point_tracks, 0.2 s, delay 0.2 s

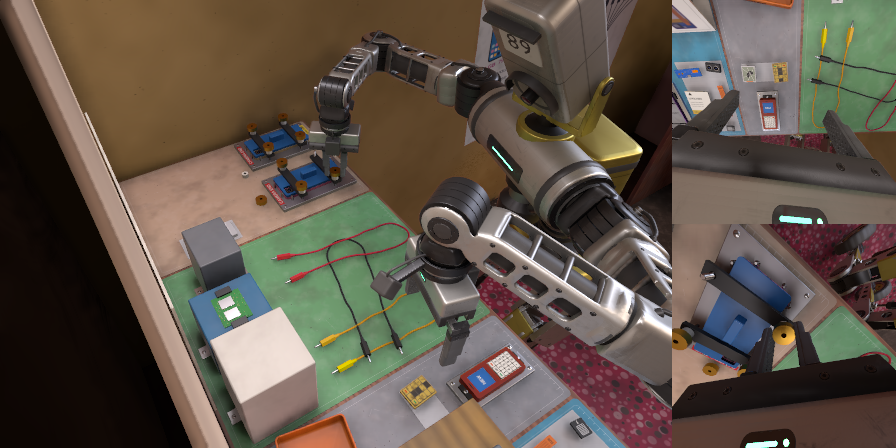R -2 -128 1158, 0 70 71, 99 9 -9, 26. L 130 133 676, 1 70 71, -28 -68 67, 110. Base. Camera 794, -1 -70 -71
0: (333.9, 126.9, 1.072)
1: (324.5, 168.5, 1.160)
2: (343.9, 170.1, 1.156)
10: (441.5, 263.6, 0.591)
11: (410.8, 283.0, 0.720)
12: (448.8, 359.7, 0.633)
base: (0.000, 0.000, 0.000)

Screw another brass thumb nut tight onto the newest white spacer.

0: (333.9, 126.2, 1.071)
1: (322.4, 170.0, 1.153)
2: (345.8, 167.3, 1.160)
10: (441.8, 263.7, 0.591)
11: (411.0, 283.1, 0.721)
12: (449.0, 359.8, 0.633)
